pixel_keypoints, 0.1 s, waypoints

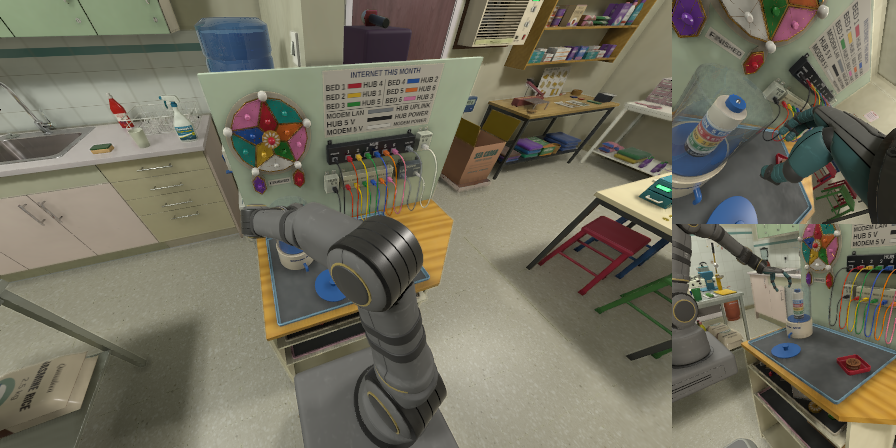R -113 0 691, 11 50 86, 45 -79 41, 49, tips 12 9 104, 18 70 105, 4 70 105. Base. Head -18 44. Camera 767, 0 -72 -69

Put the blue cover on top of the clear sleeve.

R464476528466525514479497522t500500500i500500500m500500500 B500501500 E501500
